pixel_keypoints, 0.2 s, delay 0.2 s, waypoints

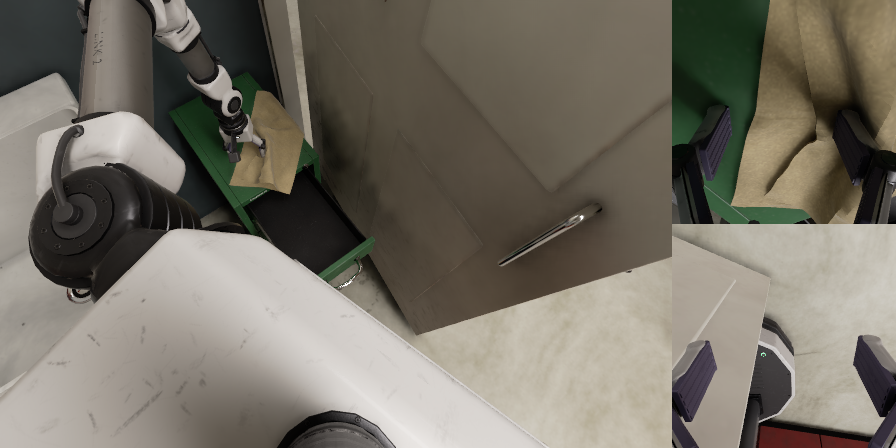R 504 63 685, 0 38 92, 80 55 -23, 96. L -249 -200 939, 2 37 93, 100 -5 0, 75. Camera 1421, 0 -38 -92

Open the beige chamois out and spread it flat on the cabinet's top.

R788513501 L397349489426389490396392491
